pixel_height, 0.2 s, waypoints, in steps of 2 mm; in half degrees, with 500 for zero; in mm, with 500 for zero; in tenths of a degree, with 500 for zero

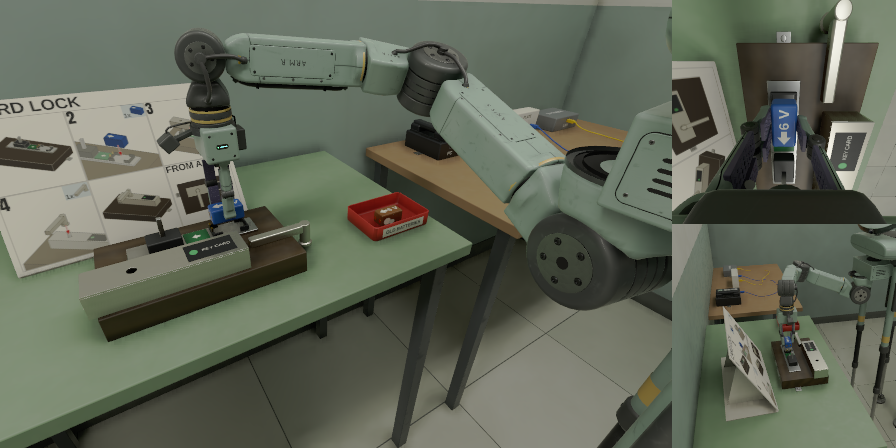R -194 315 571, 0 100 0, 52 0 -86, 30. Base. Camera 1239, 1 53 85, 100 -2 0

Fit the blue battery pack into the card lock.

R225203462500500500471 B500500500
